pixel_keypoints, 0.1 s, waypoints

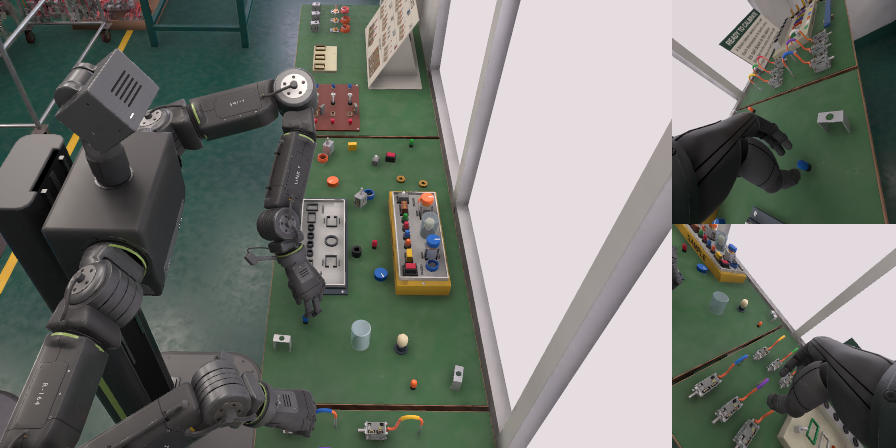R -68 324 925, 0 68 74, 97 -18 17, 16, tips 12 19 104, 12 59 105, 6 37 62, -8 33 56, -18 33 50. L -70 182 1235, -1 68 74, -63 -57 52, 25, tips 12 -21 104, 20 -59 105, 5 -59 105, -8 -34 55, -18 -32 50. Base. Camera 1090, 1 -68 -74

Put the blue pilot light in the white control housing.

R455740501450795501468788500t500500500i501500500m500500500l500500500 L468587519463627516473644519t500500500i500501500m500500500r499500500l500500498 B500499500
